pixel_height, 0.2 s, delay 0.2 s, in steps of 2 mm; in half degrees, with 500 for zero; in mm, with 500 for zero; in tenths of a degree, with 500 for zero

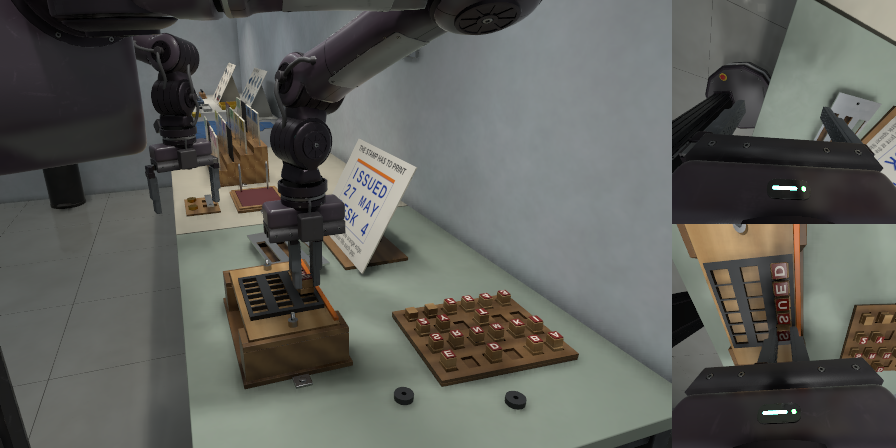R -50 340 663, 0 100 0, 95 0 32, 17. L -309 312 959, 0 100 0, 82 0 57, 110. Base. Camera 1203, 0 36 93, 100 1 0

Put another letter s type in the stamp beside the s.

R306278431500500500483 L186200446 B500500500
